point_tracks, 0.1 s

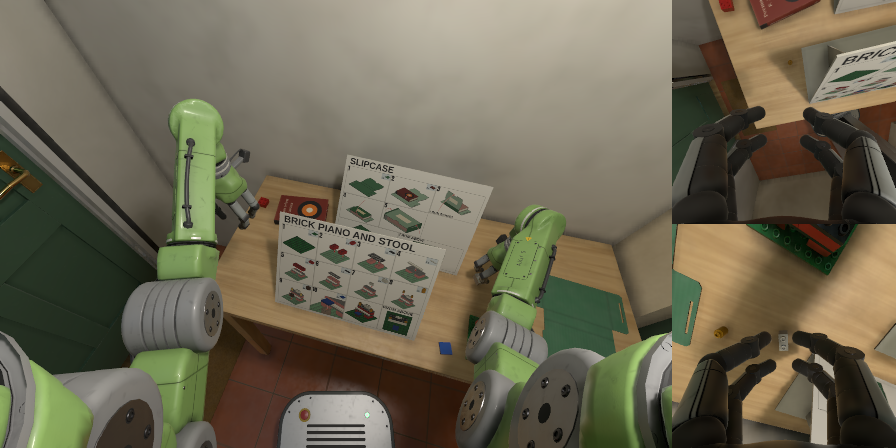R 450 147 850, 0 57 82, -99 12 -9, 22, tips 19 -21 146, 18 17 145, -18 17 145, -18 -17 145. L -237 -23 696, 0 57 82, 87 40 -28, 41, tips 19 28 146, 18 -29 147, -18 -28 146, -18 28 146. Base. Head 0 55. Camera 863, 0 -57 -82
0: (509.2, 253.3, 0.752)
1: (495.7, 272.2, 0.852)
2: (482.1, 274.2, 0.848)
3: (0.019, -0.021, 0.146)
4: (0.018, 0.017, 0.145)
5: (-0.018, 0.017, 0.145)
6: (-0.018, -0.017, 0.145)
10: (219.8, 178.6, 0.597)
11: (246.1, 218.6, 0.687)
12: (226.1, 208.5, 0.704)
13: (0.019, 0.028, 0.146)
14: (0.018, -0.029, 0.147)
15: (-0.018, -0.028, 0.146)
16: (-0.018, 0.028, 0.146)
base: (0.000, 0.000, 0.000)
head: (0.000, 0.961)

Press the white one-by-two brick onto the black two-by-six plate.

0: (509.1, 253.7, 0.752)
1: (496.8, 272.3, 0.853)
2: (480.9, 274.7, 0.849)
3: (0.019, -0.023, 0.146)
4: (0.018, 0.023, 0.146)
5: (-0.018, 0.022, 0.146)
6: (-0.018, -0.023, 0.146)
10: (219.7, 178.7, 0.597)
11: (246.0, 218.7, 0.687)
12: (226.0, 208.6, 0.704)
14: (0.018, -0.029, 0.146)
head: (0.002, 0.960)
